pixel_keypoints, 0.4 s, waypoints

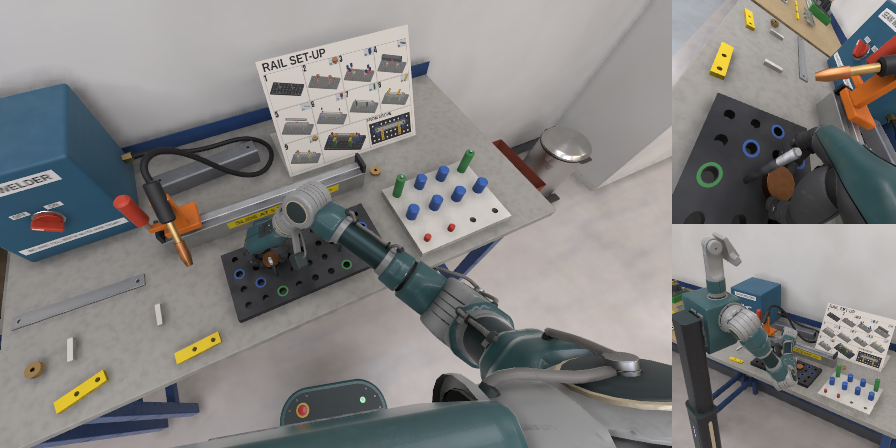R -153 82 724, 1 51 86, -100 6 -2, 32, tips 15 23 124, 24 69 125, 6 70 125, -10 43 56, -22 41 51. Base. Head -9 59. Camera 701, 0 -51 -86

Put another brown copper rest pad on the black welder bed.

R423513498446548498421552498t500498500i500502500m500502500r500499500l501500500 B500500500
